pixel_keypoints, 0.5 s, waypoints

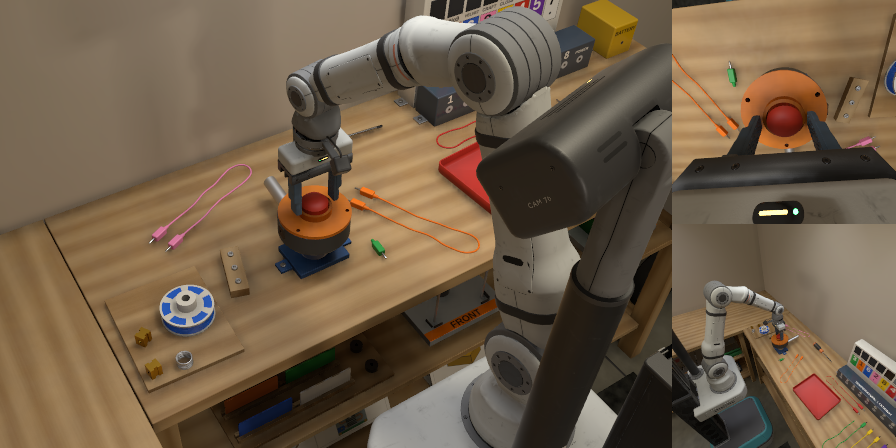R -35 -41 1360, -2 70 71, -85 36 -38, 60. Base. Camera 1920, 2 -71 -71

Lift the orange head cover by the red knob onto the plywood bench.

R479378500489456495468468506 B500500500
